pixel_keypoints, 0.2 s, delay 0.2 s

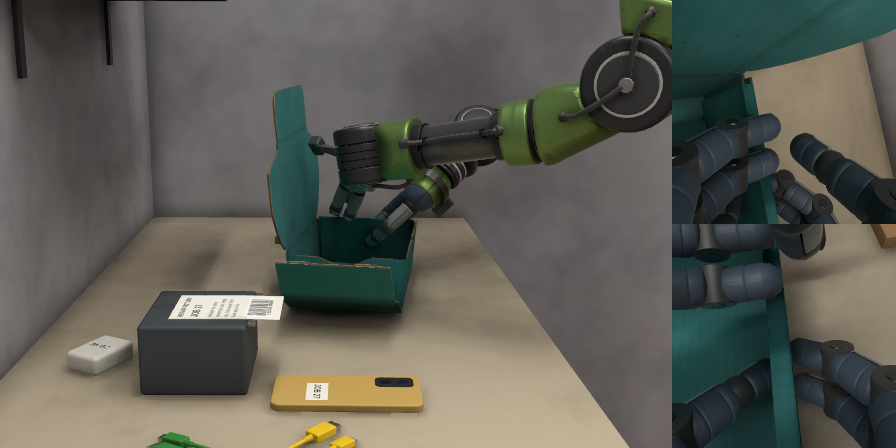R 58 23 1296, -70 66 28, 18 -22 96, 5, tips 0 -11 144, 12 11 146, -12 11 146. L 19 -34 1289, -19 49 85, 37 -76 53, 6, tips 0 12 146, 12 -11 146, -12 -10 146. Base. Camera 363, 0 -97 -23

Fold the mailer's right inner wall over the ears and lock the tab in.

R590444500534522502537517498t500507497i500494498m500494498 L530421506515478504508498501t500500499i500500500m500496501 B500500500
